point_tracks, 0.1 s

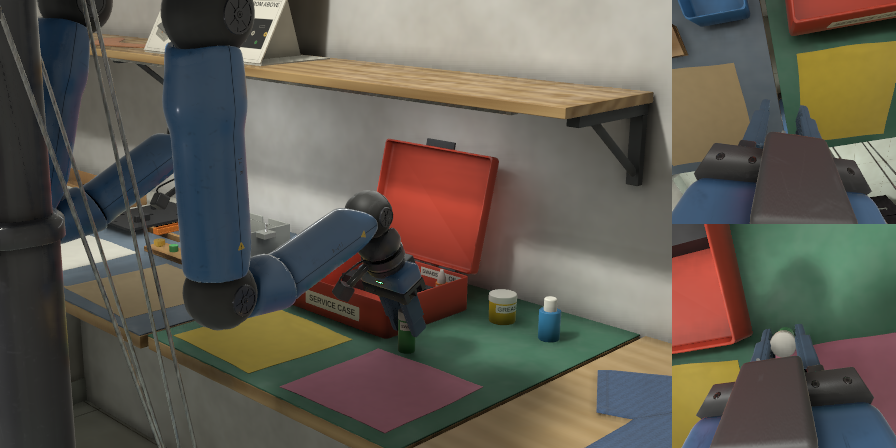R 119 164 1689, 31 80 51, 68 19 -70, 32. L -207 48 1853, 22 91 35, 40 24 -88, 40. Base. Camera 1425, 0 -97 -26
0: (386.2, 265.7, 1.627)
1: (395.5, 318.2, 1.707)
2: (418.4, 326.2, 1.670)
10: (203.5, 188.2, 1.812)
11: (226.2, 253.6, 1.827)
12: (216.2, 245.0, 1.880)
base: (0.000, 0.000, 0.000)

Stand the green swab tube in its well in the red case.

0: (385.8, 265.9, 1.626)
1: (396.4, 318.9, 1.704)
2: (416.8, 326.0, 1.672)
10: (203.4, 188.2, 1.812)
11: (226.1, 253.6, 1.827)
12: (216.2, 245.0, 1.880)
